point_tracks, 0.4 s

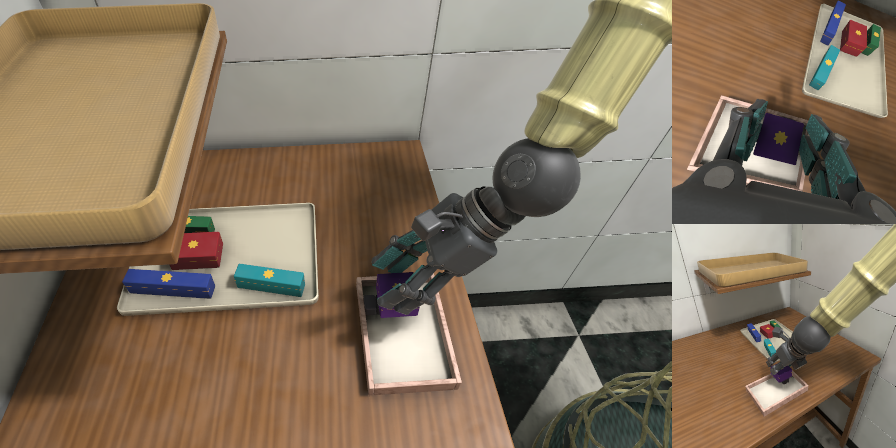R 84 80 610, -58 57 58, -7 -75 66, 54. Camera 615, -1 -67 -75
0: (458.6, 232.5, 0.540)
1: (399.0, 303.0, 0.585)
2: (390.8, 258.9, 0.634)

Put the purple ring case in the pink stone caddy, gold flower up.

0: (457.7, 241.8, 0.534)
1: (396.9, 309.6, 0.583)
2: (389.6, 269.1, 0.626)
